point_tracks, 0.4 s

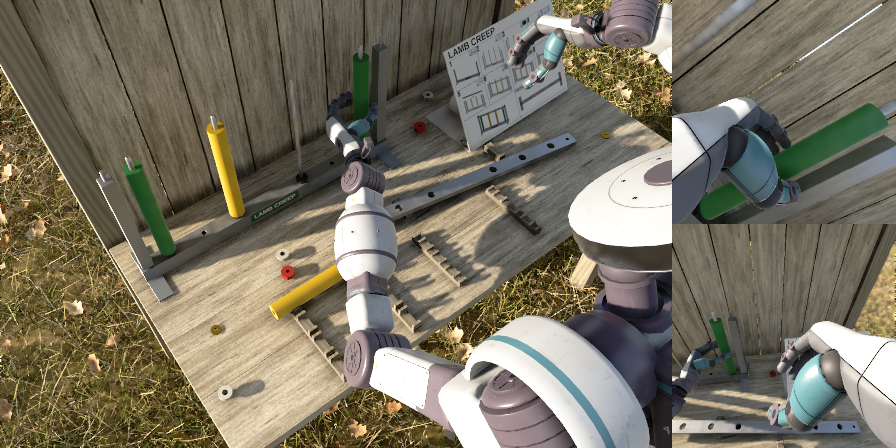R 407 -333 1353, -42 61 67, -18 -78 60, 50, tips 22 23 153, 33 94 155, 9 93 155. L 61 -312 1637, 45 -72 52, 89 33 -32, 52, tips 21 -21 153, 34 -94 155, 9 -94 154. Base. Camera 1326, -4 -60 -80
0: (560.0, 23.0, 1.273)
1: (529.1, 79.3, 1.332)
2: (517.3, 58.6, 1.374)
3: (0.022, 0.023, 0.153)
4: (0.033, 0.094, 0.155)
5: (0.009, 0.093, 0.155)
10: (337.9, 133.6, 1.574)
11: (371.0, 107.5, 1.625)
12: (346.1, 100.2, 1.648)
13: (0.021, -0.021, 0.153)
14: (0.034, -0.094, 0.155)
15: (0.009, -0.094, 0.154)
base: (0.000, 0.000, 0.000)

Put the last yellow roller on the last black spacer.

3: (0.022, 0.022, 0.153)
5: (0.009, 0.094, 0.155)
10: (329.6, 145.2, 1.551)
11: (363.4, 118.3, 1.602)
12: (338.3, 110.8, 1.625)
